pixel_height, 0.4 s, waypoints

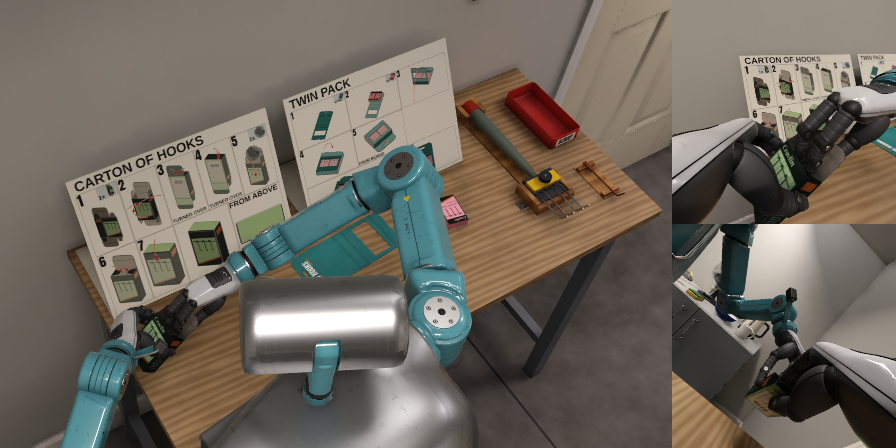R -144 1427 852, -49 81 -32, -69 -58 -43, 8, tips 16 35 124, 21 58 125, 4 58 125. L -182 1442 841, 54 77 34, 53 0 -85, 58, tips 14 -10 124, 21 -83 125, 3 -83 125. Base. Camera 1567, 7 79 61, 100 -9 0

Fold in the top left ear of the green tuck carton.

R183302160501501501500t500500500i500500501m500501500 L160334125500500500486t502468494i500519498m500513498 B499501500
